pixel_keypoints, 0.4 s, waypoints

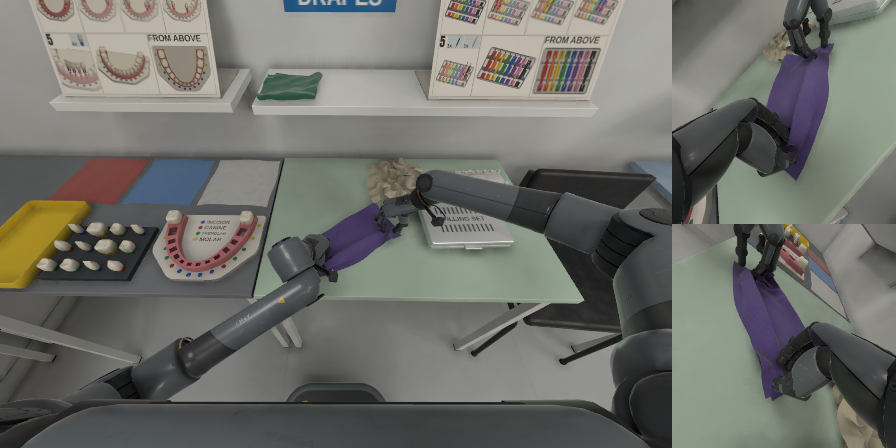R 170 14 776, 1 61 79, -97 -19 16, 18, tips 17 30 124, 25 64 125, 6 64 125, -13 40 65. L -43 111 697, 1 62 79, -28 76 -59, 16, tips 17 -30 123, 25 -64 124, 6 -63 124, -13 -40 65. Base. Head 0 52. Camera 1422, 0 -61 -79

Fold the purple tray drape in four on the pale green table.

R561466494562507494545502497t500490500i501509500m500510500r500500502 L480522488480572480487545499t500511500i501485500m500484500r500500502 B500500500
